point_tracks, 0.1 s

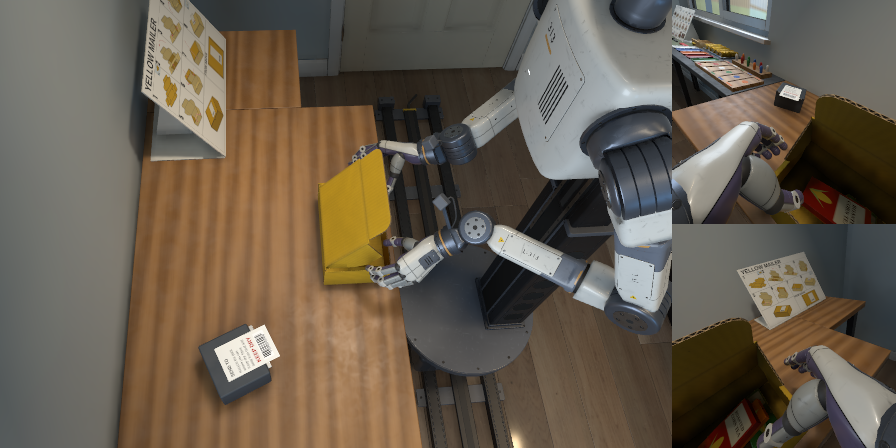R 79 -107 1364, -61 72 33, -64 -69 33, 96, tips 15 -12 123, 21 104 125, 4 106 125, -13 107 122, -27 101 104. L 98 72 1267, -68 -3 74, 50 -76 43, 60, tips 15 -9 125, 21 -85 126, 4 -85 125, -12 -85 122, -28 -87 109. Camera 1256, 5 -47 -88
0: (401.1, 138.5, 1.325)
1: (385.0, 194.1, 1.345)
2: (352.5, 161.7, 1.384)
3: (0.015, -0.012, 0.123)
4: (0.021, 0.104, 0.125)
5: (0.004, 0.106, 0.125)
6: (-0.013, 0.107, 0.122)
7: (-0.027, 0.101, 0.104)
10: (422.5, 259.6, 1.179)
11: (387.8, 241.5, 1.285)
12: (370.9, 270.0, 1.250)
13: (0.015, -0.009, 0.125)
14: (0.021, -0.085, 0.126)
15: (0.004, -0.085, 0.125)
16: (-0.012, -0.085, 0.122)
17: (-0.028, -0.087, 0.109)

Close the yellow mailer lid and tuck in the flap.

0: (409.6, 131.2, 1.317)
1: (394.5, 187.5, 1.340)
2: (360.8, 155.5, 1.377)
3: (0.015, -0.012, 0.124)
4: (0.021, 0.106, 0.124)
5: (0.004, 0.106, 0.126)
6: (-0.012, 0.106, 0.122)
7: (-0.028, 0.104, 0.102)
10: (433.4, 259.1, 1.162)
11: (398.3, 241.5, 1.269)
12: (381.1, 270.0, 1.235)
15: (0.004, -0.084, 0.125)
